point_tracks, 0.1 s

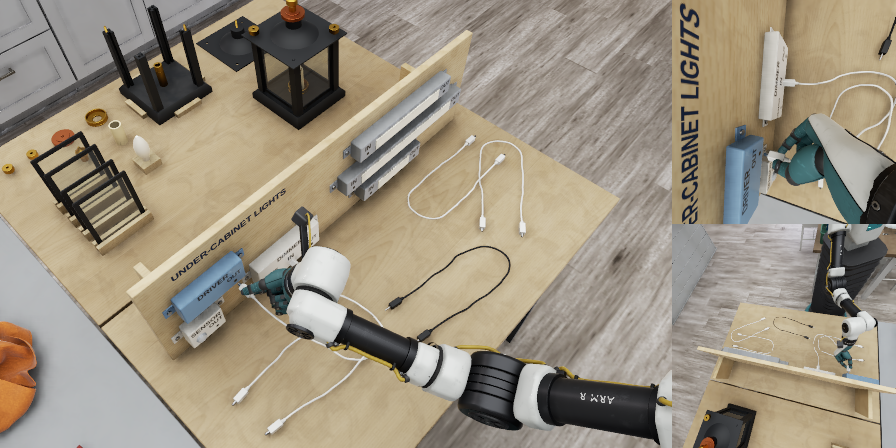R -153 123 1018, -89 25 38, 41 11 90, 2, tips 16 35 124, 16 58 125, 7 45 62, -10 43 56, -22 42 51. Base. Camera 1058, 0 -57 -82
0: (308.7, 276.2, 0.972)
1: (248.2, 290.3, 1.008)
2: (254.7, 290.4, 1.028)
3: (0.016, 0.035, 0.124)
4: (0.016, 0.058, 0.125)
5: (0.007, 0.045, 0.062)
6: (-0.010, 0.043, 0.056)
7: (-0.022, 0.042, 0.051)
base: (0.000, 0.000, 0.000)

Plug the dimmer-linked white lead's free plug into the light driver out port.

0: (307.1, 274.0, 0.976)
1: (246.5, 288.0, 1.010)
2: (252.4, 288.0, 1.028)
3: (0.017, 0.045, 0.121)
4: (0.018, 0.048, 0.122)
5: (0.007, 0.046, 0.062)
